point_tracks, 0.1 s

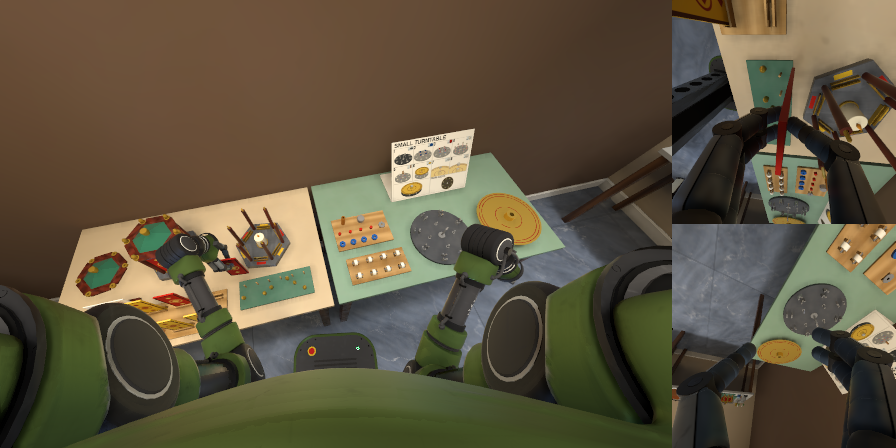R 437 122 694, 28 17 94, -75 -57 33, 61, tips 0 -40 145, 12 38 147, -12 38 147. L -388 140 850, 18 56 81, -14 -80 58, 1, tips 0 10 145, 12 -8 146, -12 -8 147. Base. Head -3 60. Camera 1823, 0 -50 -87
0: (499.6, 264.2, 0.581)
1: (497.8, 273.6, 0.681)
2: (471.3, 256.1, 0.708)
3: (0.000, -0.040, 0.145)
4: (0.012, 0.038, 0.147)
5: (-0.012, 0.038, 0.147)
10: (206.1, 246.1, 0.752)
11: (227.1, 259.5, 0.856)
12: (226.4, 264.8, 0.844)
13: (0.000, 0.010, 0.145)
14: (0.012, -0.008, 0.146)
15: (-0.012, -0.008, 0.147)
base: (0.000, 0.000, 0.000)
head: (-0.054, 1.049)

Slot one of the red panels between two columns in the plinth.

0: (499.6, 264.3, 0.581)
1: (497.9, 273.7, 0.681)
2: (471.2, 256.1, 0.708)
4: (0.012, 0.039, 0.147)
5: (-0.012, 0.039, 0.147)
10: (225.2, 237.9, 0.790)
11: (243.5, 251.8, 0.893)
12: (242.8, 256.5, 0.881)
13: (0.000, 0.000, 0.140)
14: (0.012, 0.000, 0.143)
15: (-0.012, 0.001, 0.142)
